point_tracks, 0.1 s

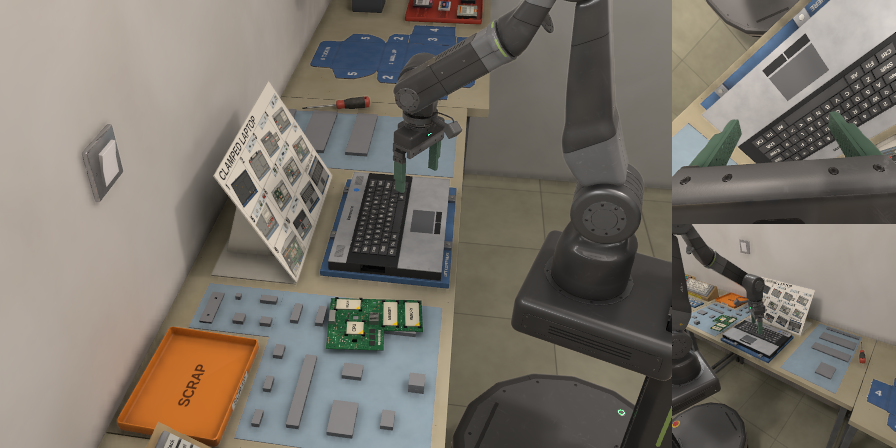R 171 -104 1479, 3 79 61, -69 46 -56, 100. Base. Camera 1744, -2 -80 -60
0: (418.6, 123.6, 1.406)
1: (433.6, 162.1, 1.513)
2: (397.8, 185.8, 1.446)
base: (0.000, 0.000, 0.000)

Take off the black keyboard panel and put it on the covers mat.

0: (407.4, 126.6, 1.401)
1: (423.5, 165.5, 1.506)
2: (386.7, 189.0, 1.439)
